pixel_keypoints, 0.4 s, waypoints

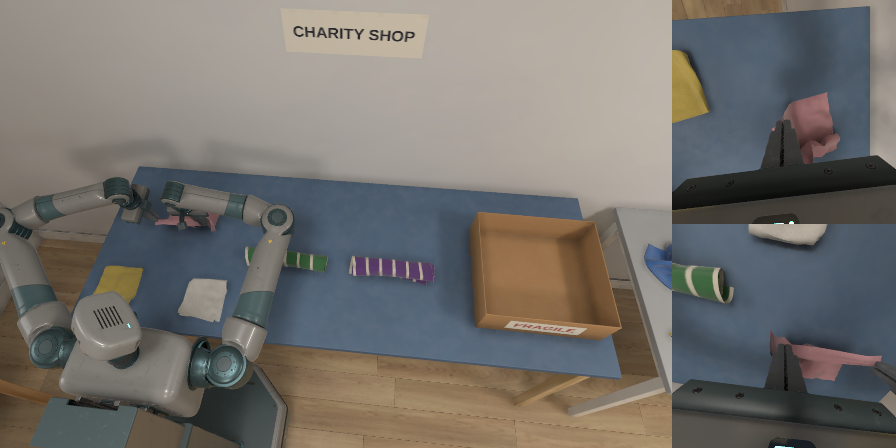R -492 -9 1540, 4 32 95, -100 -3 5, 2. L -678 -23 1554, 4 32 95, 14 -94 31, 2. Base. Camera 2245, -2 -53 -85

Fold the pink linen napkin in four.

R356498509372516507363515507 L304491509321503509318515506 B500500500
